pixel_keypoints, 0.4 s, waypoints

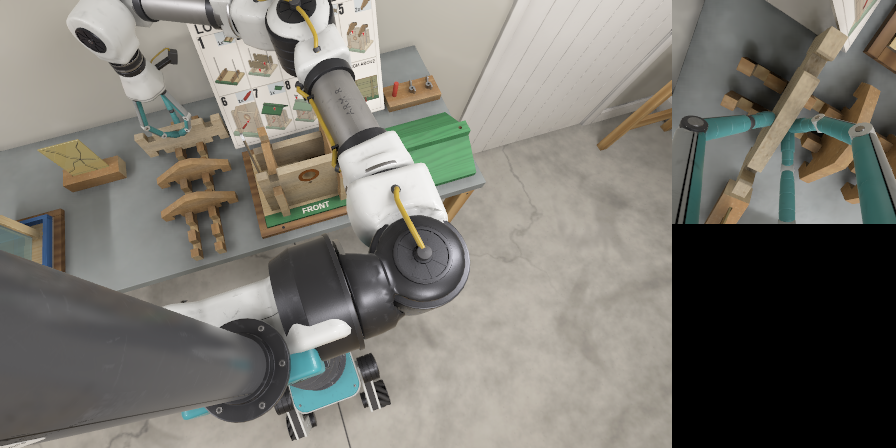R -388 -231 863, 3 36 93, 29 89 -36, 10, tips 0 -17 198, 4 8 196, -5 8 196. Base. Camera 792, -3 -36 -93

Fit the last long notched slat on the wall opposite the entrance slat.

R293246350325302374326324367t500527490i478482488m522482488 B500500500
